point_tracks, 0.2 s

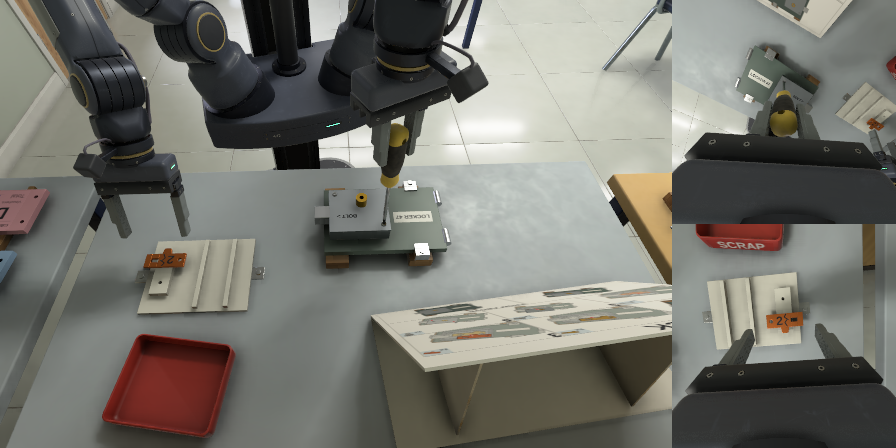R -298 8 614, 3 86 51, -100 3 0, 88. L 78 -99 500, 3 60 80, -89 39 -26, 33. Base. Camera 582, -2 -58 -82
0: (131.6, 158.2, 0.554)
1: (186.3, 226.6, 0.614)
2: (120.8, 228.5, 0.614)
10: (404.0, 64.7, 0.404)
11: (376.4, 155.6, 0.493)
12: (409.9, 142.3, 0.507)
base: (0.000, 0.000, 0.000)

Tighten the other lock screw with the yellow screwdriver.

0: (131.6, 158.4, 0.554)
1: (186.4, 226.8, 0.614)
2: (120.9, 228.7, 0.614)
10: (404.1, 62.1, 0.402)
11: (380.2, 153.2, 0.491)
12: (406.7, 141.0, 0.504)
